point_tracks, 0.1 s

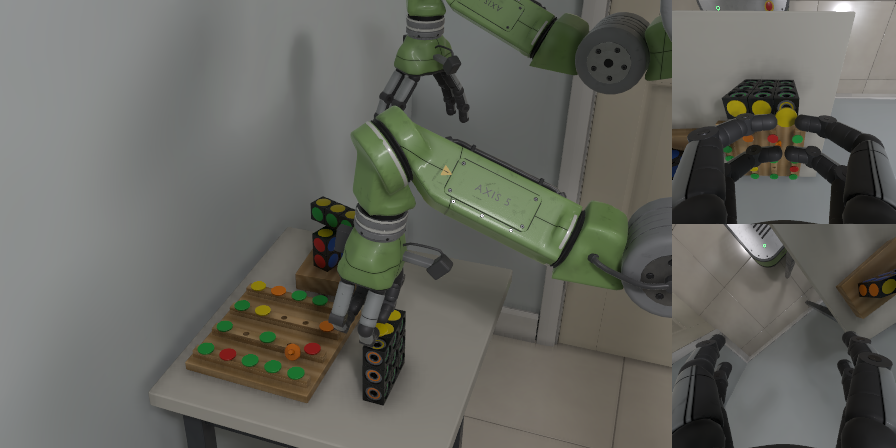R 144 -173 1344, 2 85 52, -87 27 -40, 126, tips 18 -74 147, 18 74 147, -18 74 147, -18 -74 147. L 34 127 1003, -10 82 56, -39 49 -78, 17, tips 18 18 131, 18 -15 131, -18 -9 128, -18 9 128. Base. Camera 1518, -2 -85 -52
0: (423.3, 50.7, 1.282)
1: (456.1, 110.7, 1.374)
2: (383.6, 129.4, 1.315)
3: (0.018, -0.074, 0.147)
4: (0.018, 0.074, 0.147)
5: (-0.018, 0.074, 0.147)
6: (-0.018, -0.074, 0.147)
10: (374.9, 247.6, 0.935)
11: (357.2, 333.4, 0.988)
12: (367.7, 316.3, 1.017)
13: (0.018, 0.018, 0.131)
14: (0.018, -0.015, 0.131)
15: (-0.018, -0.009, 0.128)
16: (-0.018, 0.009, 0.128)
base: (0.000, 0.000, 0.000)

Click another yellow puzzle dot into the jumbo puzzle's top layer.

0: (423.4, 50.7, 1.282)
1: (456.2, 110.7, 1.374)
2: (383.7, 129.3, 1.315)
10: (374.8, 249.1, 0.937)
11: (359.1, 331.4, 0.995)
12: (365.3, 321.3, 1.012)
13: (0.018, 0.014, 0.129)
14: (0.018, -0.009, 0.128)
